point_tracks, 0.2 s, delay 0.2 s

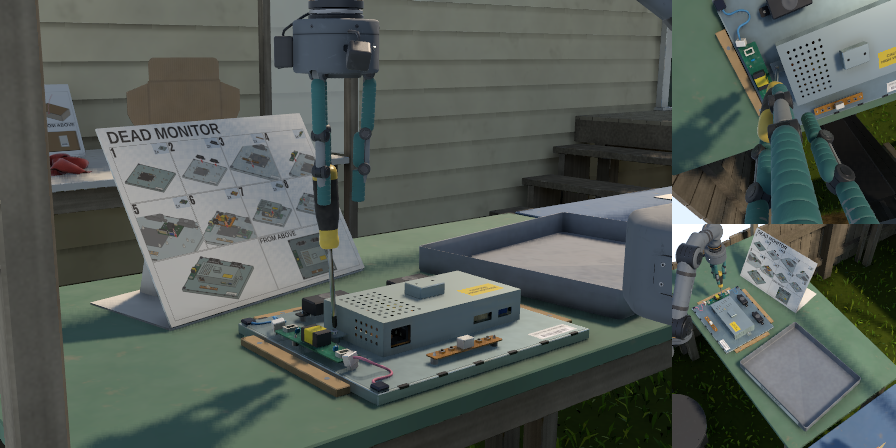R 0 -41 984, 0 98 20, 52 -17 84, 37. Base. Camera 362, 0 -98 -20
0: (335.0, 87.6, 0.959)
1: (322.3, 192.2, 0.960)
2: (347.1, 185.5, 1.008)
base: (0.000, 0.000, 0.000)

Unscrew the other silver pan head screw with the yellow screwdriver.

0: (333.4, 87.7, 0.959)
1: (313.6, 189.2, 0.981)
2: (353.8, 188.7, 0.984)
